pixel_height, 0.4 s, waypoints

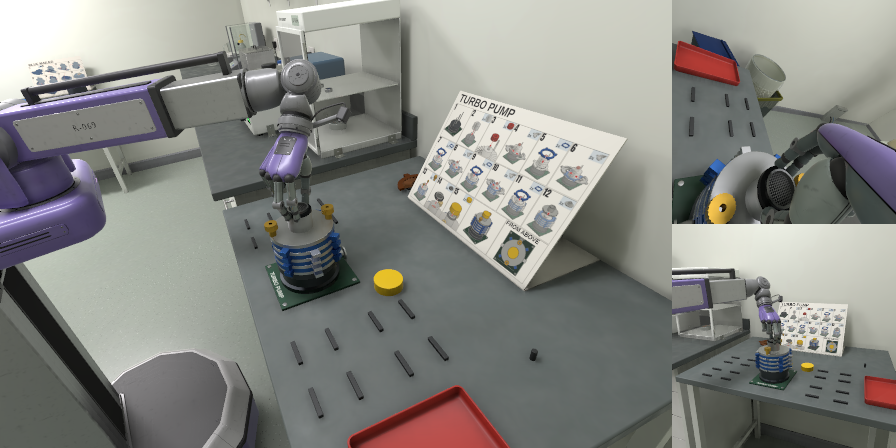R -109 343 605, 0 100 0, -39 0 -92, 42, tips 14 18 122, 25 75 123, 6 76 123, -8 29 64, -17 31 56. Base. Camera 516, -6 54 84, 99 11 0

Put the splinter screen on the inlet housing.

R297207171500500500501t500499500i500501500m500501500r500500499l499500500 B500500500
